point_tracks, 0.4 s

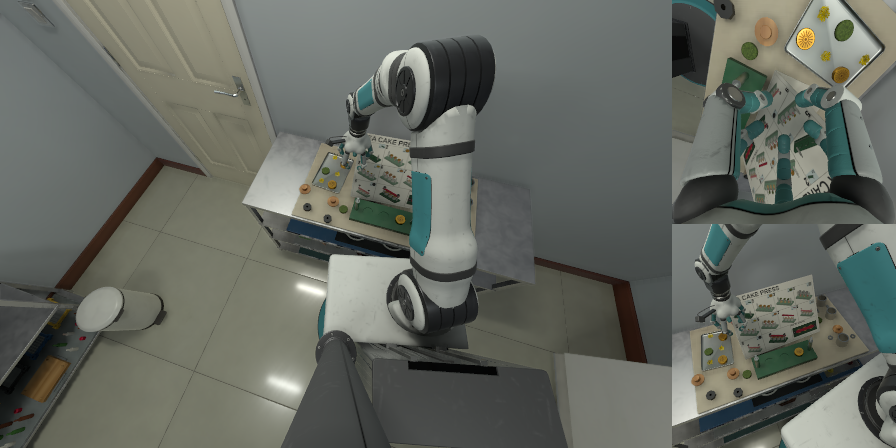R 73 -252 894, 0 40 91, 68 -67 30, 54, tips 0 -35 147, 33 -10 146, 21 28 147, -21 28 146, -34 -11 146. Base. Camera 962, 0 -40 -92
0: (355.8, 137.1, 0.784)
1: (347.2, 165.4, 0.883)
2: (359.2, 154.4, 0.905)
3: (0.000, -0.035, 0.147)
4: (0.033, -0.010, 0.146)
5: (0.021, 0.028, 0.147)
6: (-0.021, 0.028, 0.146)
7: (-0.034, -0.011, 0.146)
base: (0.000, 0.000, 0.000)

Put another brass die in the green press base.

0: (355.1, 143.3, 0.812)
1: (346.8, 170.0, 0.911)
2: (358.5, 159.3, 0.933)
5: (0.020, 0.028, 0.147)
6: (-0.021, 0.029, 0.146)
7: (-0.034, -0.010, 0.146)
